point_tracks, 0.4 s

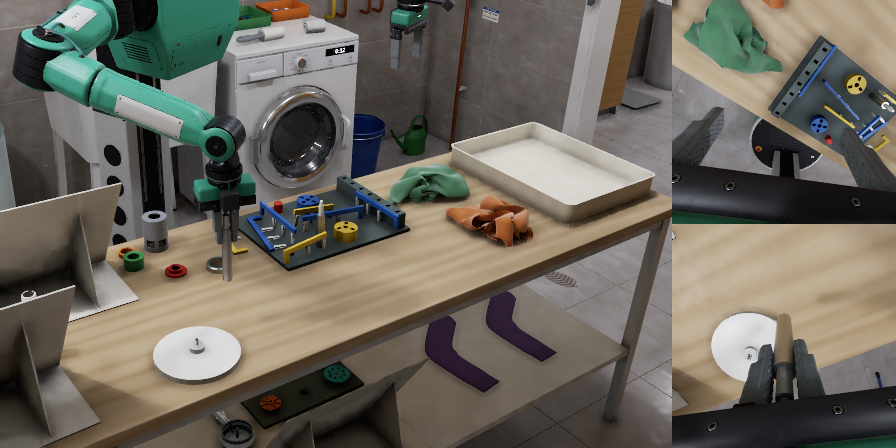R -216 23 1623, -4 88 48, 93 -15 34, 19. L 171 -406 2012, -4 88 48, -50 40 -77, 110. Base. Camera 1017, 4 -88 -48
0: (223.4, 180.0, 1.565)
1: (215.5, 236.4, 1.616)
2: (234.8, 233.4, 1.629)
10: (409.4, 7.6, 1.955)
11: (393.4, 63.5, 1.962)
12: (416.4, 50.5, 2.062)
base: (0.000, 0.000, 0.000)

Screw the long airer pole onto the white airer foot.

0: (196.8, 209.9, 1.496)
1: (194.3, 267.3, 1.549)
2: (204.8, 265.4, 1.557)
10: (409.3, 7.6, 1.955)
11: (393.4, 63.4, 1.963)
12: (416.3, 50.5, 2.063)
